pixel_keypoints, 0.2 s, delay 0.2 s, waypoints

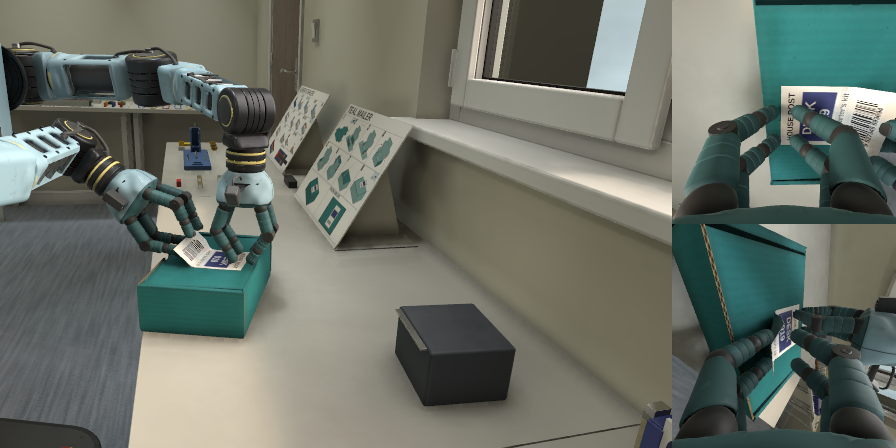R -239 16 827, 78 60 14, 62 -73 -29, 17, tips 19 -18 131, 19 15 131, -19 15 131, -19 -21 132. L -145 43 832, -6 95 31, -100 -8 5, 13, tips 19 15 131, 19 -13 131, -19 -11 130, -19 14 131. Base. Camera 397, 6 -95 -31

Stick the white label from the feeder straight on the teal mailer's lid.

R250426370311525377324503378t500500500i500500500m500500500r500505498 L409434503398542504421545504t500499500i500498501m500496500r500500500 B500500500
